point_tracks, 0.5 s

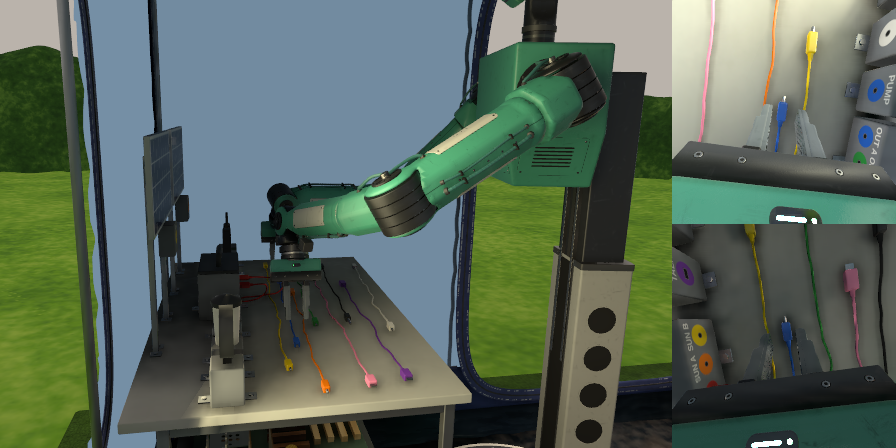R -173 102 1637, -10 83 55, 98 -1 19, 28. L -86 200 1199, 5 98 -17, -98 2 -18, 28. Base. Camera 509, 2 -98 -20
0: (279.6, 223.9, 1.571)
1: (270.0, 257.0, 1.632)
2: (285.9, 256.6, 1.641)
10: (294.1, 259.3, 1.219)
11: (285.2, 313.7, 1.195)
12: (306.7, 312.7, 1.203)
base: (0.000, 0.000, 0.000)

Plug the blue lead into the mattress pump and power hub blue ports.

0: (279.4, 237.9, 1.578)
1: (270.1, 270.3, 1.639)
2: (285.9, 269.8, 1.648)
10: (293.2, 275.1, 1.231)
11: (284.5, 329.3, 1.206)
12: (305.8, 328.2, 1.215)
